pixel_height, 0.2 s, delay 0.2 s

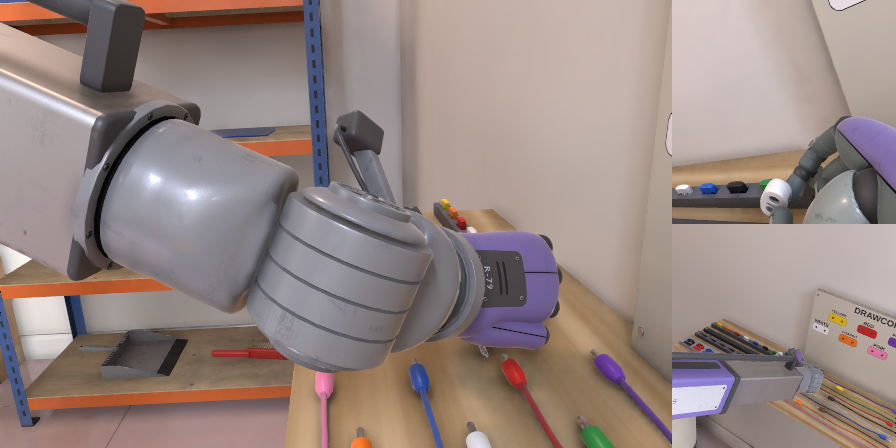R 105 165 404, -1 46 89, 100 0 1, 0, tips 18 36 104, 19 59 104, 7 32 70, -8 29 64, -17 32 56. Base. Camera 212, -1 28 96, 100 5 0

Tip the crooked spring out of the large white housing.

R474278045463500500500t500503499i501496497m500500500r499500498l501499501 B500500500
